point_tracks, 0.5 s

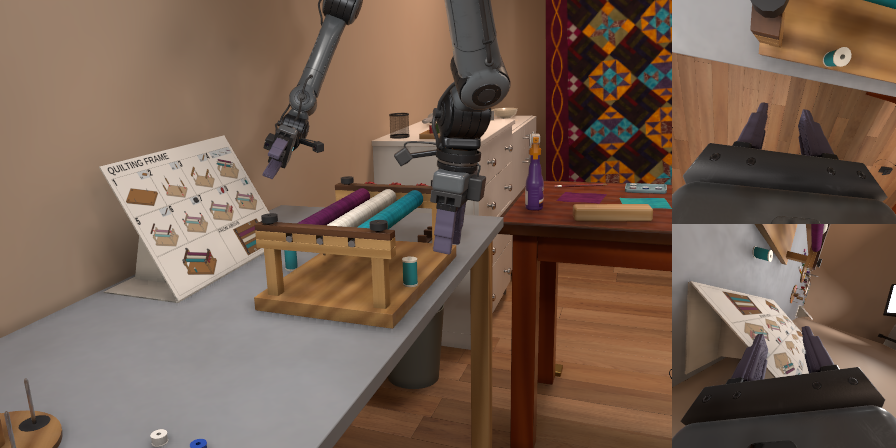R -158 -148 1628, -21 54 -81, 28 -76 -58, 50. L 183 27 1082, -6 95 32, 42 -26 87, 44. Base. Camera 1262, -6 -96 -26
0: (284.3, 141.5, 1.725)
1: (267.8, 174.4, 1.648)
2: (274.1, 151.4, 1.608)
10: (455.5, 168.7, 1.044)
11: (451.8, 234.2, 1.110)
12: (441.1, 245.4, 1.054)
base: (0.000, 0.000, 0.000)

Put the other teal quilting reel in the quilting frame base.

0: (285.1, 150.3, 1.647)
1: (269.5, 191.1, 1.588)
2: (282.8, 174.0, 1.542)
10: (465.7, 155.6, 0.934)
11: (460.8, 229.2, 1.000)
12: (449.5, 241.4, 0.944)
